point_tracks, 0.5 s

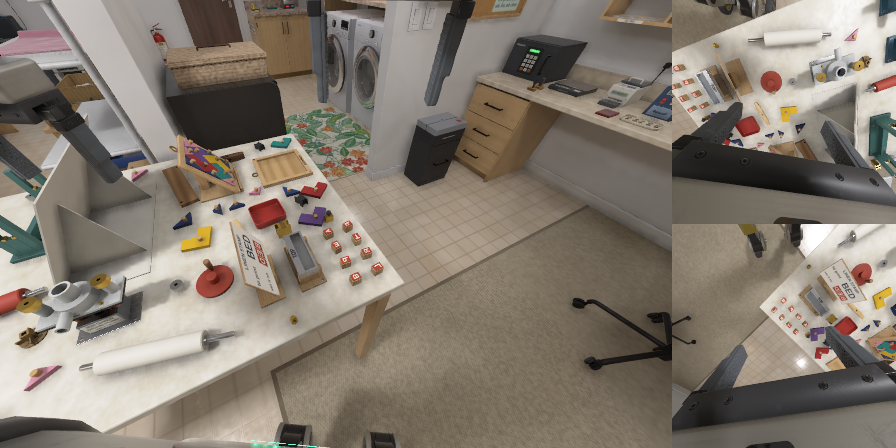R 46 -149 256, 0 67 74, -100 -5 5, 110. L -360 -72 307, 0 67 74, -100 -5 5, 110. Base. Head 4 48. Camera 541, 0 -67 -74
0: (398.6, -93.4, 0.167)
1: (435.9, 90.6, 0.253)
2: (318.3, 87.7, 0.259)
10: (-44.8, 62.4, 0.218)
11: (20.3, 167.1, 0.310)
12: (111.9, 171.1, 0.304)
base: (0.000, 0.000, 0.000)
head: (0.071, 0.837)

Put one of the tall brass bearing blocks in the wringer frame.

0: (397.2, -93.3, 0.167)
1: (435.0, 90.7, 0.253)
2: (317.4, 87.7, 0.259)
10: (-45.6, 62.4, 0.218)
11: (19.5, 167.1, 0.310)
12: (111.1, 171.1, 0.304)
base: (0.001, 0.000, 0.301)
